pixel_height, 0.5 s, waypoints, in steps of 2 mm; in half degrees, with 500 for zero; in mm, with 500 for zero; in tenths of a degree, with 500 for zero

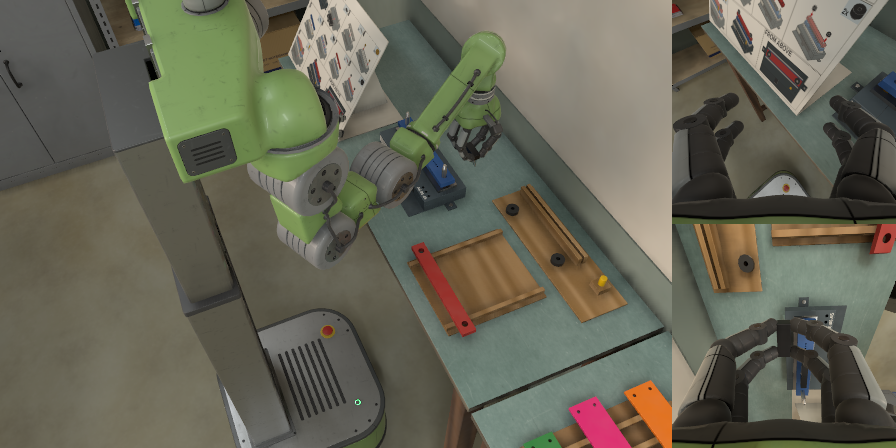R 224 984 975, 1 100 -1, -94 0 -35, 10, tips 19 -13 146, 18 13 146, -18 13 146, -18 -13 146. L -127 1044 1159, 25 62 75, 95 0 -32, 101, tips 18 59 146, 18 -58 147, -18 -58 146, -18 59 147. Base. Camera 1999, -6 78 62, 100 8 0

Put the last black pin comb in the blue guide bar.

R435143488500500501490t500515493i500479490m500479490r500521490 L317121478500501500501t500500500i500500500r500500500 B500500500
